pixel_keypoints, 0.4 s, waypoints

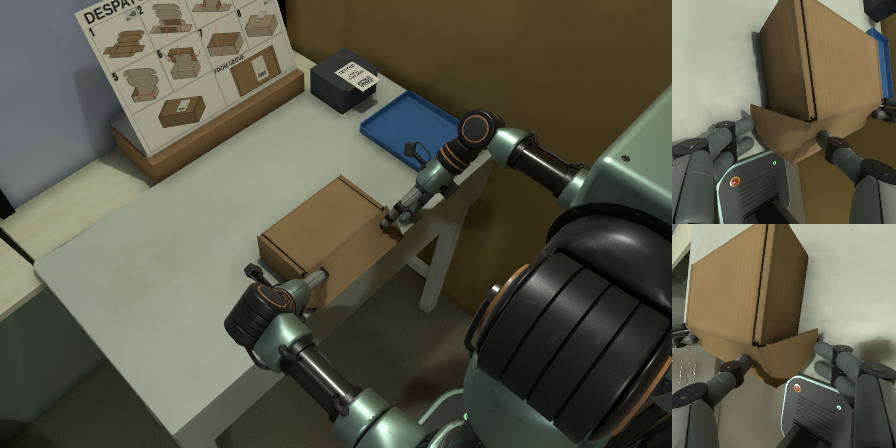R 114 -13 1118, -61 65 45, 42 -22 88, 67, tips 0 -43 145, 12 41 147, -12 41 146. L -56 124 1011, 22 -1 98, 72 -68 -17, 67, tips 0 43 145, 12 -41 147, -12 -41 147. Base. Camera 926, 3 -60 -80

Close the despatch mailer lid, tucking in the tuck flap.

R597398474552478474568469470t500502500i500500500m500500500 L441591468484562470453614467t500497501i500501500m500500499 B500500500
